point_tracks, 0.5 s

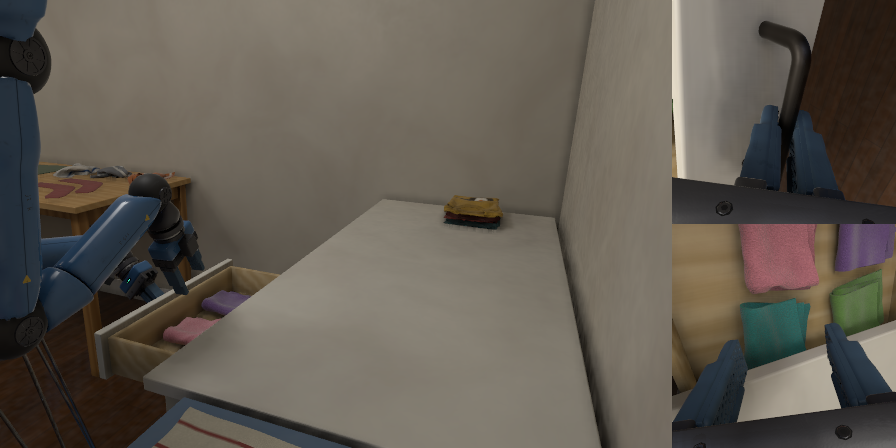R -319 115 1031, 13 77 62, 26 -63 73, 63. L -463 219 1272, 70 70 -8, -61 66 43, 12. Base. Camera 1287, 2 -96 -28
0: (168.7, 234.0, 0.956)
1: (178.5, 289.9, 1.001)
2: (197.1, 262.6, 1.061)
10: (131.8, 272.8, 1.282)
11: (159.1, 308.3, 1.279)
12: (164.6, 301.3, 1.266)
base: (0.000, 0.000, 0.000)

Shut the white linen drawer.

0: (168.8, 232.8, 0.930)
1: (181.5, 290.2, 0.976)
2: (197.4, 259.9, 1.039)
10: (156.7, 278.9, 1.254)
11: (185.8, 313.9, 1.247)
12: (189.3, 309.4, 1.238)
